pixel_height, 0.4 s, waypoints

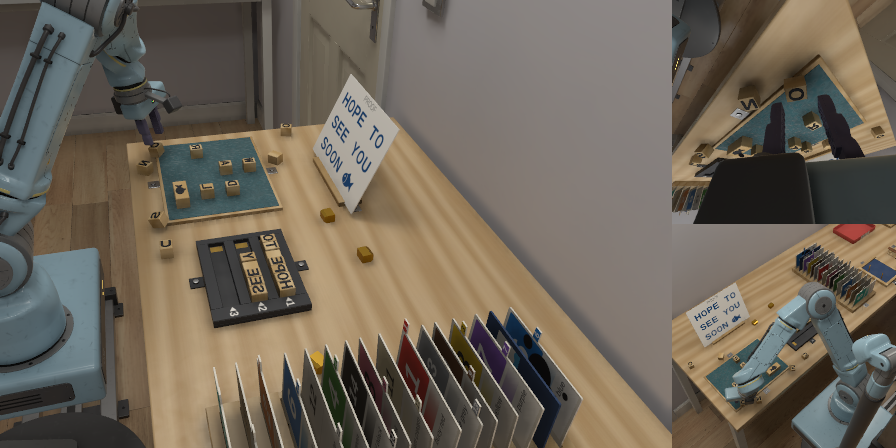R -346 584 1098, 16 99 5, 23 -9 97, 34. Camera 632, 3 58 82, 100 -5 0

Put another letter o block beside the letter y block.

R151148021500499500500
